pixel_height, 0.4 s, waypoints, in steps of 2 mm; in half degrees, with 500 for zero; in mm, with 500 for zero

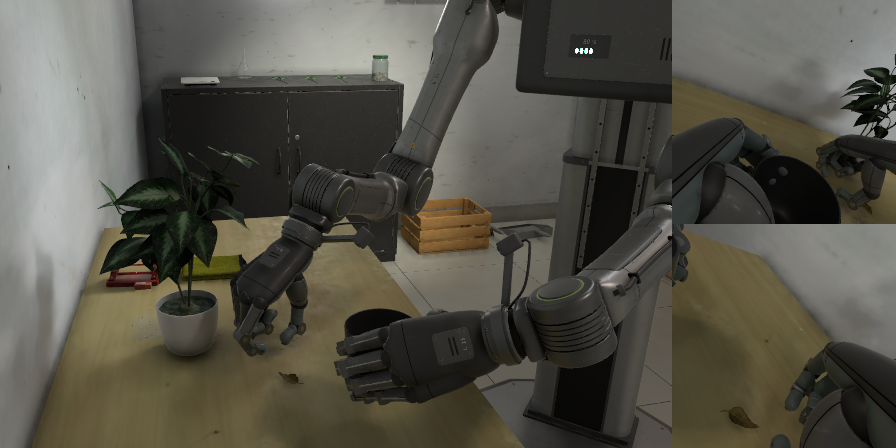R -90 482 805, -3 100 -2, -71 -4 -70, 15, tips 20 33 128, 20 79 129, 7 52 89, -12 48 79, -25 46 71. L 57 408 694, -40 53 75, 88 0 47, 79, tips 18 -4 148, 25 -101 149, 5 -100 149, -15 -97 145, -32 -106 130. Camera 1246, 0 33 94, 100 -1 0

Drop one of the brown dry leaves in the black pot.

R283378362500506500501t500499500i500500500m499500499r500500500l501500501 L378344419500500500485t499489500i500506500m500503499r500501500l500500500
